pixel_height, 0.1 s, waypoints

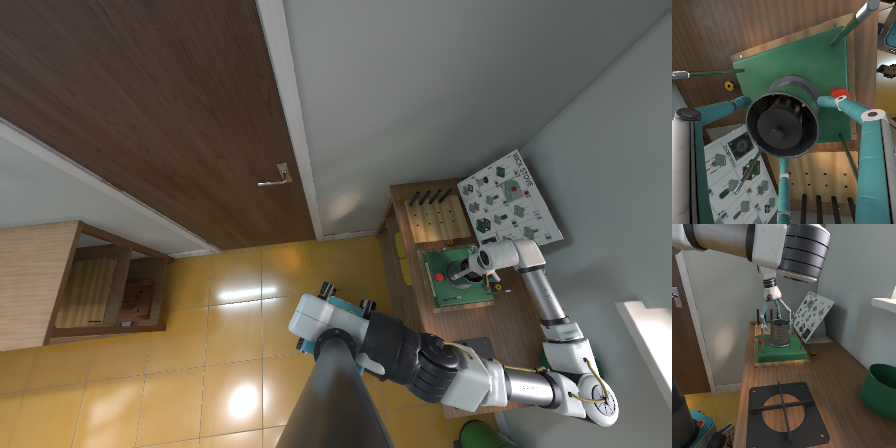R 536 984 186, 22 97 2, -78 16 60, 112, tips 0 -63 199, 54 32 200, -54 31 200. Base. Camera 1136, -1 93 37, 100 1 0

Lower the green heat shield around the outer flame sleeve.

R476269201500500500501t500499500i501500500m498501500 B500500500
